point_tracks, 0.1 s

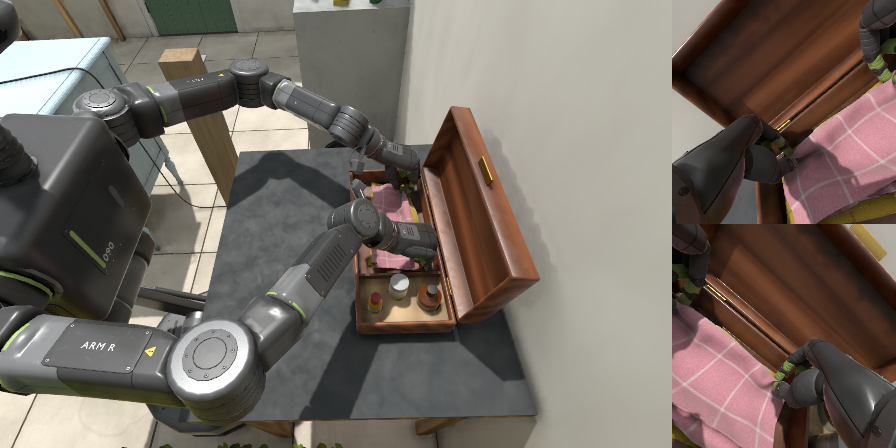R 176 67 727, 25 55 80, 96 -24 -13, 0, tips 18 38 124, 21 54 125, 6 44 69, -10 40 61, -21 40 54. L 173 -92 844, 24 59 77, -97 7 25, 0, tips 19 -39 124, 21 -55 126, 6 -44 74, -10 -40 66, -22 -39 59. Base. Camera 670, -4 -59 -81
0: (412.7, 223.4, 0.631)
1: (411.6, 254.8, 0.728)
2: (420.8, 252.6, 0.726)
3: (0.018, 0.038, 0.124)
4: (0.021, 0.054, 0.125)
5: (0.006, 0.044, 0.069)
6: (-0.010, 0.040, 0.061)
7: (-0.021, 0.040, 0.054)
10: (399.2, 150.3, 0.752)
11: (399.8, 186.8, 0.847)
12: (407.8, 186.0, 0.842)
13: (0.019, -0.039, 0.124)
14: (0.021, -0.055, 0.126)
15: (0.006, -0.044, 0.074)
16: (-0.010, -0.040, 0.066)
17: (-0.022, -0.039, 0.059)
base: (0.000, 0.000, 0.000)

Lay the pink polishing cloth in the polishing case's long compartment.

0: (413.0, 223.5, 0.631)
1: (411.6, 255.0, 0.728)
2: (421.1, 252.7, 0.725)
3: (0.015, 0.030, 0.124)
4: (0.015, 0.063, 0.126)
5: (0.006, 0.044, 0.075)
6: (-0.010, 0.040, 0.066)
7: (-0.021, 0.039, 0.058)
10: (399.2, 150.4, 0.752)
11: (399.6, 186.9, 0.847)
12: (408.1, 186.1, 0.842)
13: (0.014, -0.031, 0.124)
14: (0.015, -0.062, 0.126)
15: (0.006, -0.044, 0.075)
17: (-0.021, -0.039, 0.059)
